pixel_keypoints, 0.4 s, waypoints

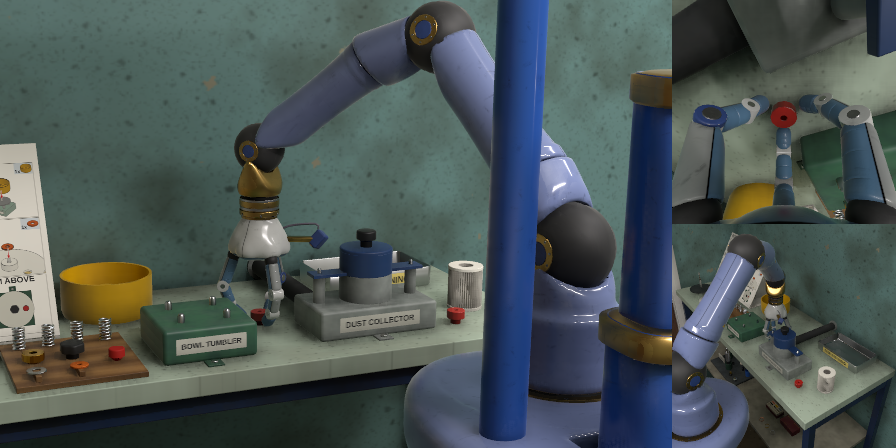R -117 133 1702, -2 98 22, -48 18 -86, 37, tips 0 -26 147, 23 13 147, -23 13 146. Base. Camera 521, 1 -98 -22

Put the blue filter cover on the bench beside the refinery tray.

R423501498434608500411623497t500498500i502501500m498501501 B500500500
